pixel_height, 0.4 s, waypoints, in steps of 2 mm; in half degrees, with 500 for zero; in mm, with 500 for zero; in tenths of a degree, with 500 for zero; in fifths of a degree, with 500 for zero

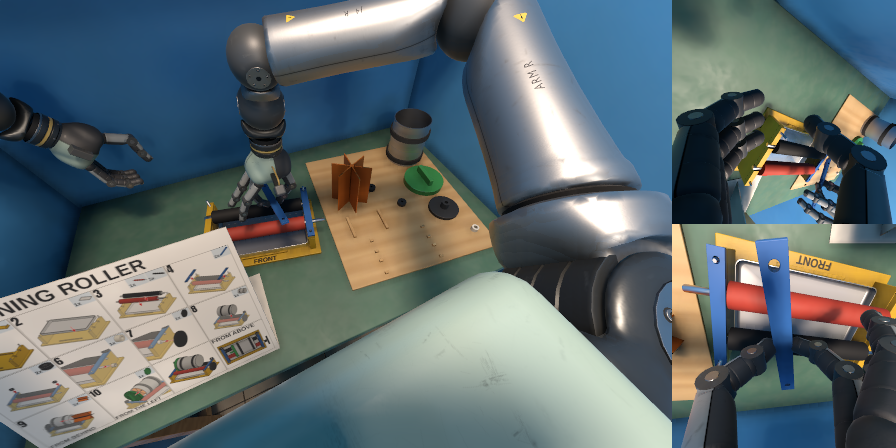R -150 441 392, -13 99 -1, -88 -12 -47, 11, tips 0 -16 144, 23 77 145, 0 13 146, -23 89 140. L -484 404 469, 38 85 38, 60 -53 60, 38, tips 0 29 145, 23 -27 147, 0 -27 147, -23 -27 146. Base. Head -27 54. Camera 1414, 0 81 59, 100 0 0

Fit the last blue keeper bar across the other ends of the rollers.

R212211475519529496489t500524488i500500500m500465478r500500500 L137166505500500500501t500501500i500500500m500500500r500500500 B500500500
